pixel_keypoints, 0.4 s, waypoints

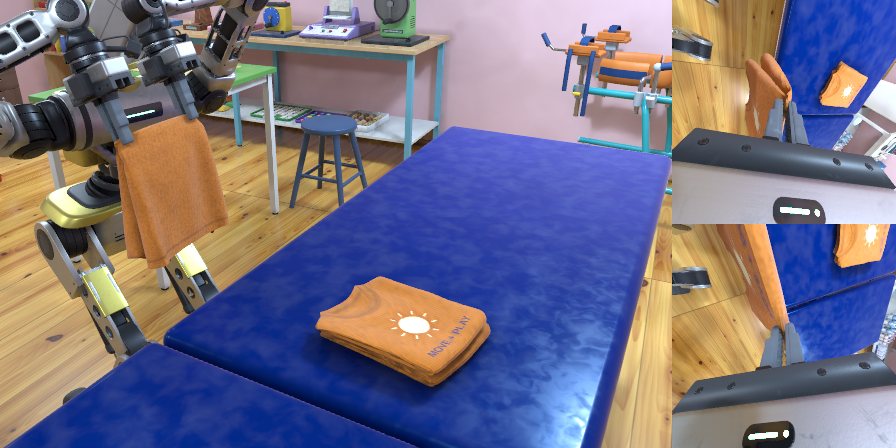R -357 -144 1028, 33 91 23, 81 -15 -57, 6. L -278 -207 1159, 33 91 23, 81 -15 -57, 6. Base. Camera 615, -1 -90 -43

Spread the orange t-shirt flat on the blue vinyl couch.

R256266500282373500291367500 L328243499356333501349338498 B542495386
